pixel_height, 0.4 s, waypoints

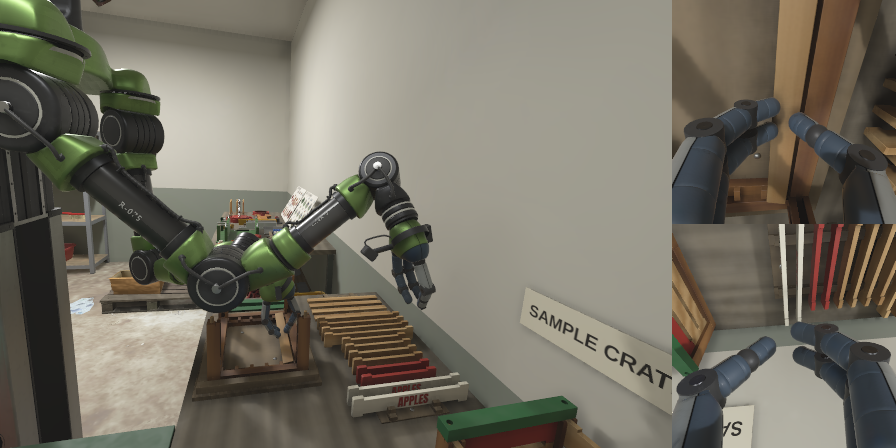R 165 240 580, 27 96 12, -29 -4 96, 12, tips 0 -15 145, 12 14 146, -12 14 146. L -120 443 810, 12 99 3, 96 -12 25, 7, tips 0 13 145, 12 -12 147, -12 -12 147. Base. Camera 490, 1 18 98, 100 -6 0

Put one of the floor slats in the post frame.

R416296250500501501501t500500500i500500500m500500500 L282329044498500512493t500485493i500514494m500514494 B500499500
